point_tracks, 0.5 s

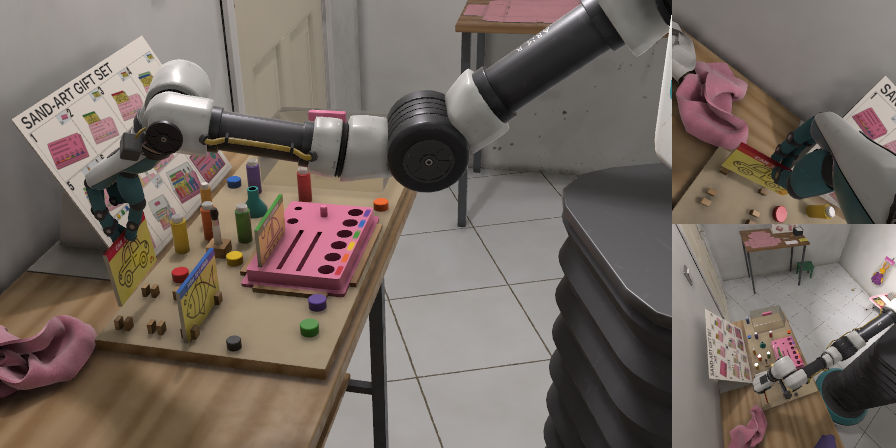R -290 10 1159, 5 88 48, -96 -9 25, 2, tips 15 38 124, 24 54 126, 7 55 125, -10 40 61, -21 40 55. Base. Camera 1541, -5 -88 -48
0: (107.1, 149.6, 1.101)
1: (129.8, 230.9, 1.156)
2: (115.6, 229.5, 1.162)
3: (0.015, 0.038, 0.124)
4: (0.024, 0.054, 0.126)
5: (0.007, 0.055, 0.125)
6: (-0.010, 0.040, 0.061)
7: (-0.021, 0.040, 0.055)
base: (0.000, 0.000, 0.000)

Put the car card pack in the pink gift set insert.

0: (178.4, 87.5, 1.097)
1: (190.3, 170.6, 1.158)
2: (176.7, 168.3, 1.162)
3: (0.016, 0.049, 0.120)
4: (0.022, 0.047, 0.124)
5: (0.006, 0.050, 0.123)
6: (-0.010, 0.041, 0.057)
7: (-0.021, 0.041, 0.052)
